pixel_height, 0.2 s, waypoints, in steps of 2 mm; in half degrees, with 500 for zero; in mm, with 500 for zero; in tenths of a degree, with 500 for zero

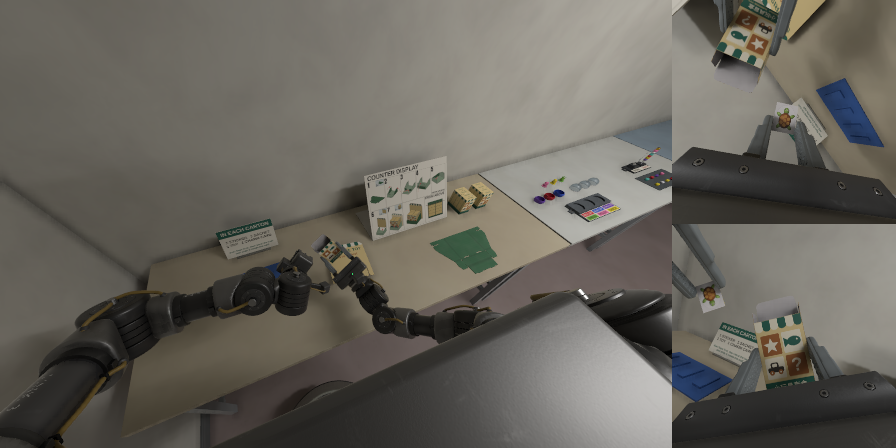R -17 651 439, -66 -25 71, 72 -48 51, 60. L -128 594 371, -17 60 78, -59 57 -57, 31. Base. Camera 1635, 0 75 66, 100 0 0

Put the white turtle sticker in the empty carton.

R330251492499500500497 L314242535499511514499 B500500500
